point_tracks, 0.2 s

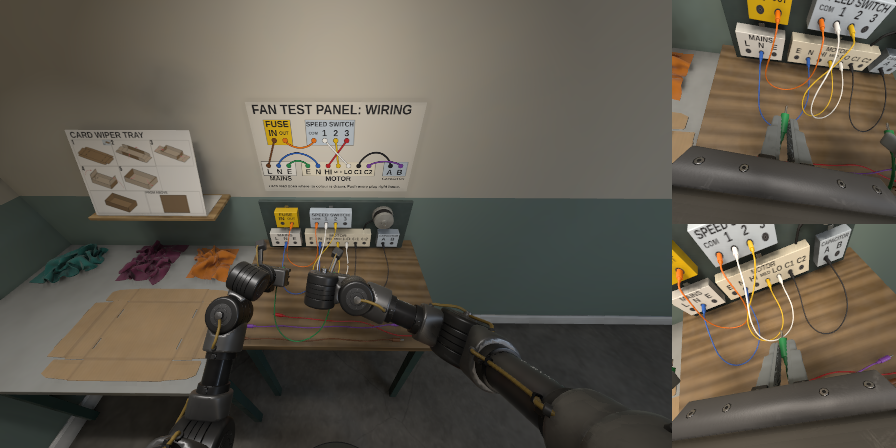R -9 168 716, 12 9 99, 99 10 -13, 10. L -178 154 728, 12 10 99, 99 11 -13, 10. Base. Head 0 40. Camera 1643, 0 -77 -64
0: (326.5, 281.8, 0.598)
1: (327.7, 274.9, 0.718)
2: (337.0, 276.2, 0.714)
10: (264.1, 275.1, 0.609)
11: (284.5, 271.0, 0.726)
12: (275.7, 269.7, 0.730)
base: (0.000, 0.000, 0.000)
head: (0.000, 0.699)

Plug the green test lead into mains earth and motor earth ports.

0: (326.5, 281.7, 0.598)
1: (329.3, 275.0, 0.718)
2: (335.5, 275.9, 0.715)
10: (264.0, 275.0, 0.609)
11: (283.0, 270.7, 0.726)
12: (277.0, 269.9, 0.729)
base: (0.015, 0.000, 0.015)
